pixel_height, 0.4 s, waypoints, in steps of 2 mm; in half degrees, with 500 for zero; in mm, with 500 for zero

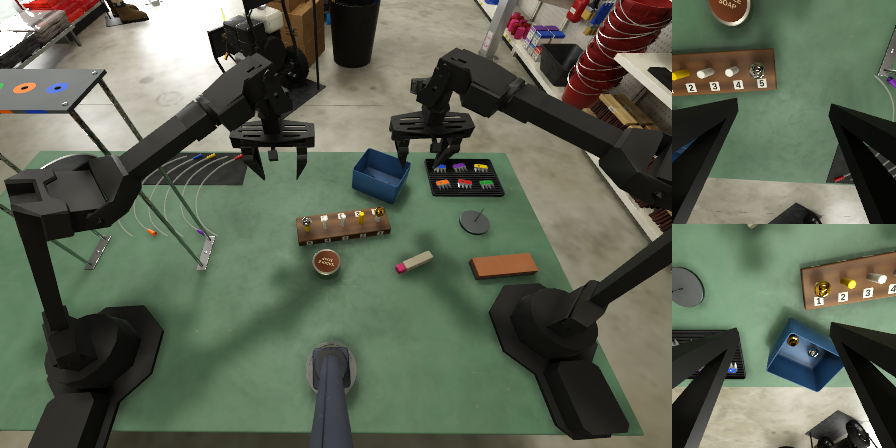R 179 425 458, 0 100 3, -100 1 -5, 66. L -116 426 427, -2 100 -5, -100 -2 -4, 66. Camera 1418, 0 82 57, 100 0 0

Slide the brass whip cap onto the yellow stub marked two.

R409170483500500500490 L273182491
